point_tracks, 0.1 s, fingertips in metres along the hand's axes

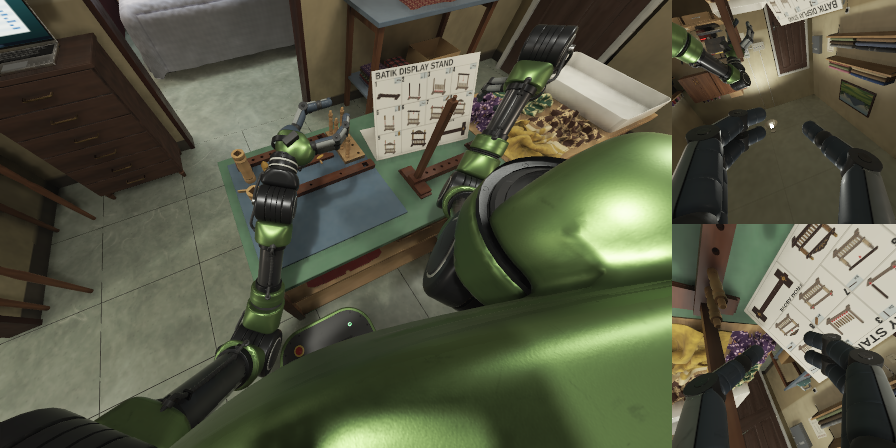R 491 -389 711, -8 -21 97, -83 -53 -18, 44, tips 0 -31 145, 12 30 147, -12 30 146. L -2 -239 485, 74 -66 10, -67 -74 10, 39, tips 0 29 145, 12 -28 146, -12 -27 146. Base. Head -26 61. Camera 673, 0 -48 -88
0: (523.6, 85.9, 0.594)
1: (496.7, 106.6, 0.717)
2: (482.5, 93.9, 0.705)
3 thumb: (0.000, -0.031, 0.145)
4 index: (0.012, 0.030, 0.147)
5 middle: (-0.012, 0.030, 0.146)
10: (291.8, 147.4, 0.473)
11: (324.8, 103.2, 0.488)
12: (343.2, 122.0, 0.482)
13 thumb: (0.000, 0.029, 0.145)
14 index: (0.012, -0.028, 0.146)
15 middle: (-0.012, -0.027, 0.146)
base: (0.000, 0.000, 0.000)
head: (-0.449, 1.067)

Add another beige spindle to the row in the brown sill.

0: (514.0, 83.5, 0.584)
1: (488.2, 94.1, 0.701)
2: (480.5, 75.5, 0.674)
3 thumb: (0.000, -0.031, 0.146)
10: (291.7, 147.4, 0.473)
11: (324.8, 103.1, 0.488)
12: (343.2, 122.1, 0.482)
head: (-0.447, 1.067)
